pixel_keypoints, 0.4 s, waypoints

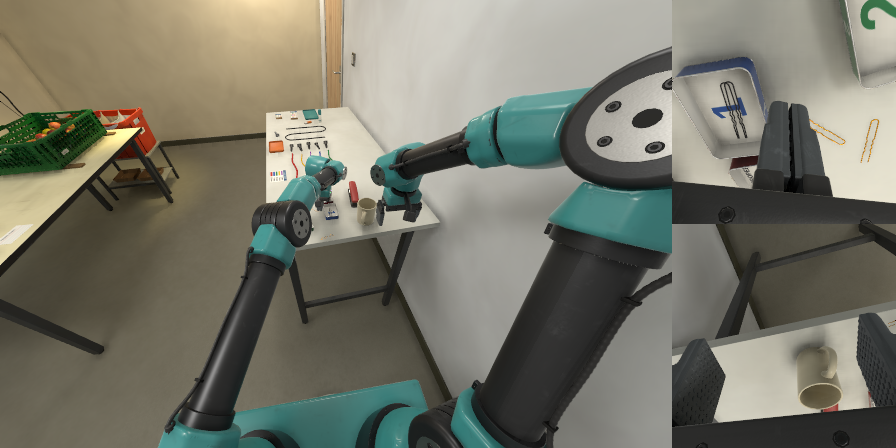R 186 -20 691, 0 71 70, -99 10 -10, 94. L -69 -77 977, 0 72 69, -99 -12 12, 1. Camera 685, 0 -71 -70

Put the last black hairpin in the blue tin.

R567440500 L493439497492473496495473499
